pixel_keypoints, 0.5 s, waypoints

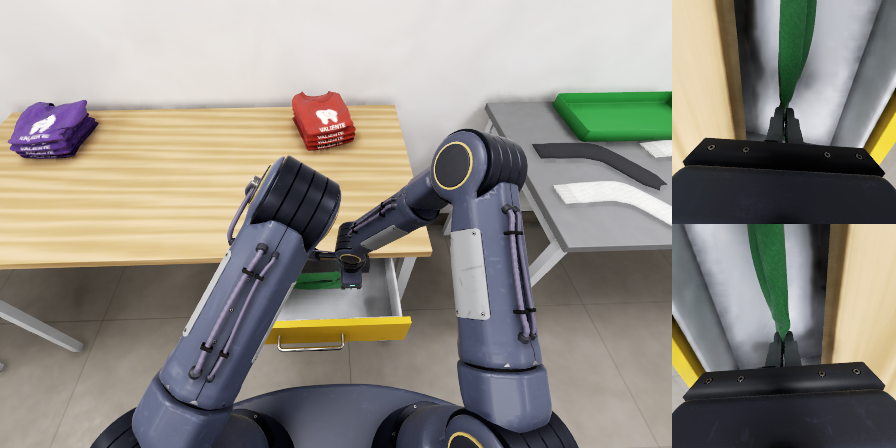R 35 143 874, 0 47 88, -2 -88 47, 3. L -171 150 870, 0 46 89, 3 89 -46, 4. Base. Head -2 52. Camera 1556, 0 -61 -79

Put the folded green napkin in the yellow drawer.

R513556527511578531511571526 L429562527436588528437570529 B500499500 E502501
